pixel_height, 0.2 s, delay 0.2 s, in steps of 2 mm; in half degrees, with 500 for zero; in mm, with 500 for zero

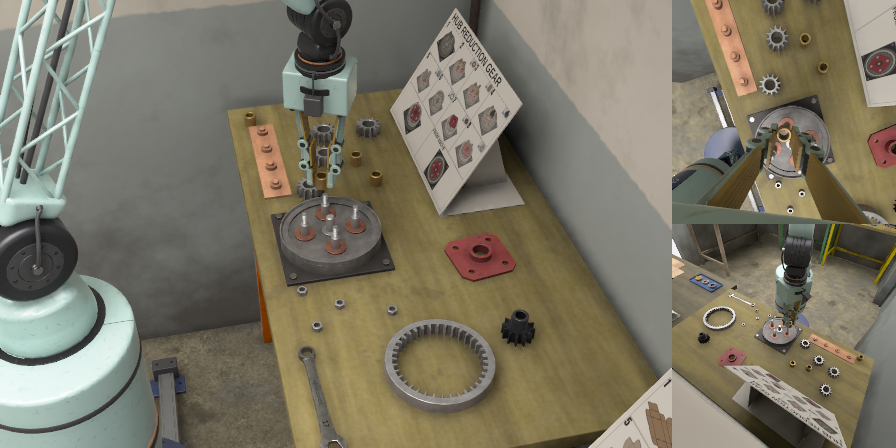R -40 1003 1324, -1 100 1, 97 1 -23, 26. Camera 1938, -1 65 76, 100 1 0

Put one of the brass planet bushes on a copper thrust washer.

R324178462499500498498
